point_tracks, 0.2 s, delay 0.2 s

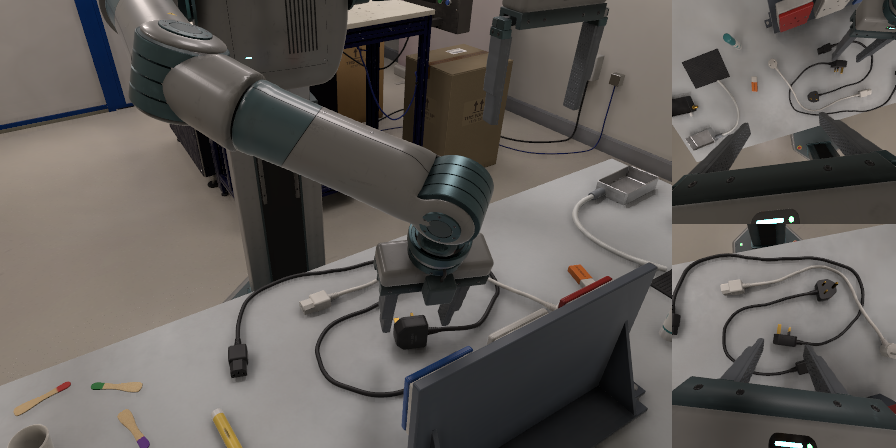R 112 133 696, -1 60 80, 99 -10 9, 74. L 286 -170 716, 3 82 57, -95 21 -25, 128. Camera 584, -3 -82 -57
0: (427.7, 272.4, 0.601)
1: (381.5, 320.8, 0.692)
2: (446.4, 313.2, 0.700)
10: (549.8, 18.5, 0.648)
11: (487.6, 113.8, 0.698)
12: (574.1, 98.4, 0.735)

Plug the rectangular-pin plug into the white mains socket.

0: (423.7, 285.5, 0.626)
1: (379.7, 330.5, 0.717)
2: (442.4, 323.1, 0.725)
10: (549.8, 18.6, 0.648)
11: (487.7, 113.9, 0.698)
12: (574.2, 98.4, 0.735)
